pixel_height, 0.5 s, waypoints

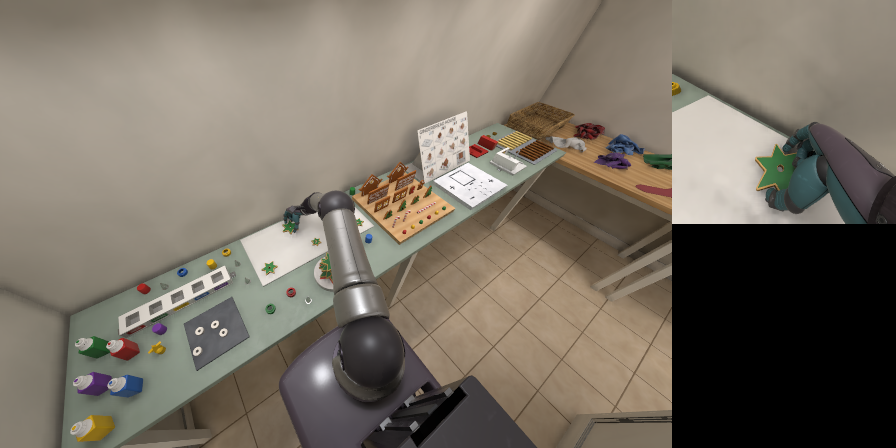R -220 866 734, -28 93 -25, -66 0 75, 39, tips 15 9 124, 15 83 126, 7 43 74, -10 40 66, -22 39 59. Base. Camera 889, 0 76 65, 100 0 0

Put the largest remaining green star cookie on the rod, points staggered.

R289225022500500500480t500507500i499493500m500500500r500500500l500500500
